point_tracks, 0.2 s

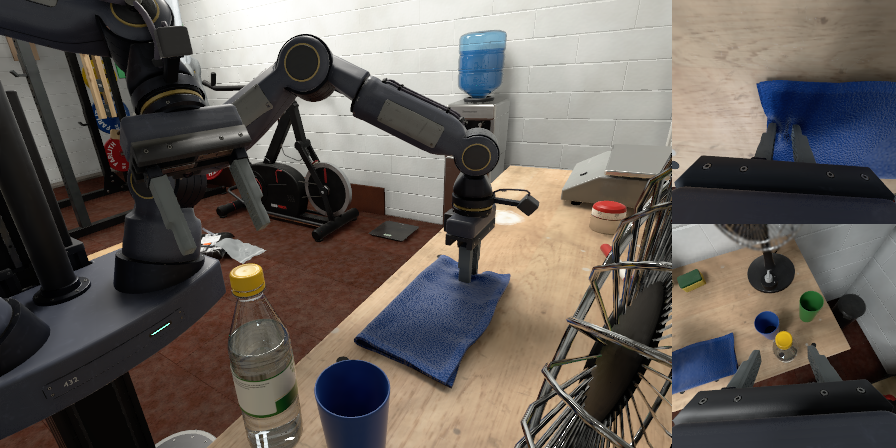R -109 4 379, 42 90 -11, -77 29 -56, 66. L 244 88 713, 7 92 39, -63 34 -70, 22. Camera 1271, -7 -92 -38
0: (177.5, 120.3, 0.392)
1: (262.1, 214.7, 0.403)
2: (179.3, 240.9, 0.355)
10: (471.4, 210.2, 0.667)
11: (462.9, 275.8, 0.699)
12: (471.7, 266.1, 0.728)

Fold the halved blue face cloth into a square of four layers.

0: (177.4, 120.2, 0.392)
1: (262.0, 214.6, 0.403)
2: (179.3, 240.9, 0.354)
10: (470.4, 212.1, 0.668)
11: (463.1, 276.6, 0.702)
12: (469.9, 269.2, 0.724)
